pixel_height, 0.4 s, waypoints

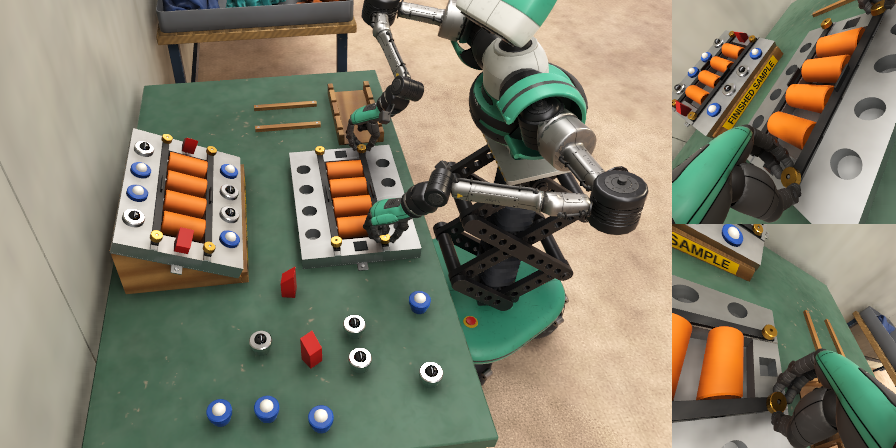R 69 1009 1338, -1 100 0, -91 -1 41, 16, tips 12 31 123, 25 63 125, 5 60 124, -10 43 56, -22 42 51. L 112 1008 995, -2 100 -2, 91 1 -41, 17, tips 19 -32 124, 23 -66 125, 5 -62 125, -11 -43 56, -22 -42 51. Base. Camera 1061, 0 70 72, 100 0 0

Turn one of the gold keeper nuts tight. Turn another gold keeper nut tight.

R362144053500500500485t509520492i497486495m500495497r500500500l501499501 L386233053501502499485t493481492i499512496m501509496r500500500l500500500 B500500500
